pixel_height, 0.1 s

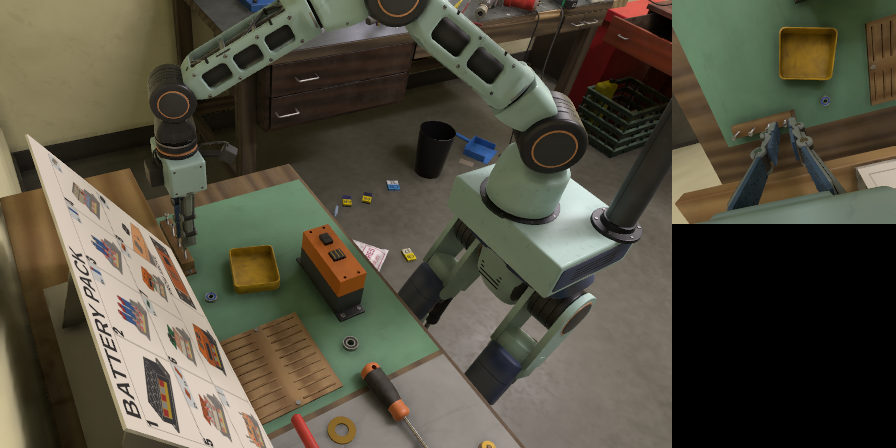R -199 705 726, 0 100 0, 51 0 -86, 17. Base. Camera 795, 7 67 74, 99 -11 0

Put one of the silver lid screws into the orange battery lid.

R184232087500500500500 B500500500
